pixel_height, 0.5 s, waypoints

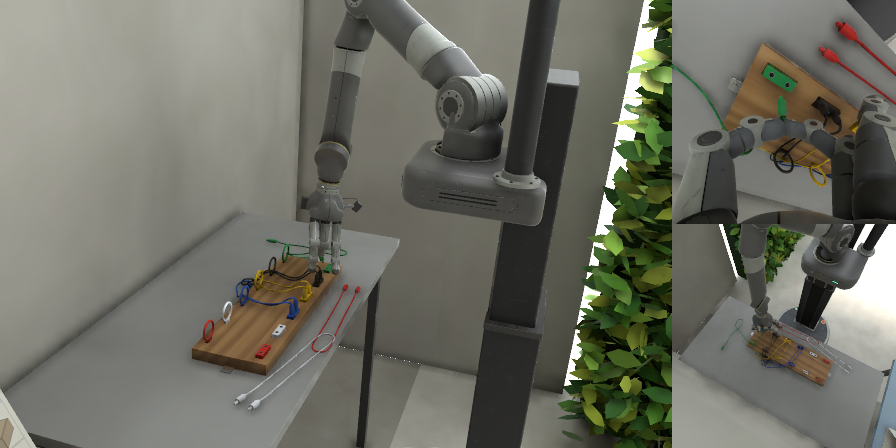R -9 765 1730, -11 99 -3, 22 -1 -97, 0, tips 0 -11 158, 30 103 173, 0 7 161, -30 94 176. Base. Camera 851, 2 37 93, 100 -6 0

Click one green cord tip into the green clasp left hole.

R318253084500497501500t500524481i500505497m500463465r500500500 B500500500
